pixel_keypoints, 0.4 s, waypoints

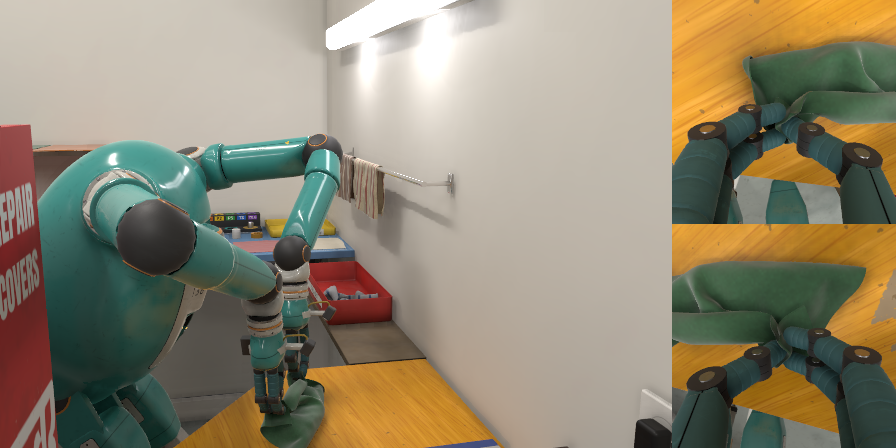R -106 318 1137, 9 95 31, -16 32 -94, 0, tips 0 -6 143, 12 8 145, -12 6 145. L -79 292 1280, 4 100 4, -17 4 -98, 0, tips 0 7 143, 12 -7 145, -12 -5 144. Base. Camera 1276, 0 -98 -18

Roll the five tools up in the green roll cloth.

R427691503435775504432785504t500514493i500490496m500490495 L453641504453732504456728504t500487493i500511495m500509496 B500500500
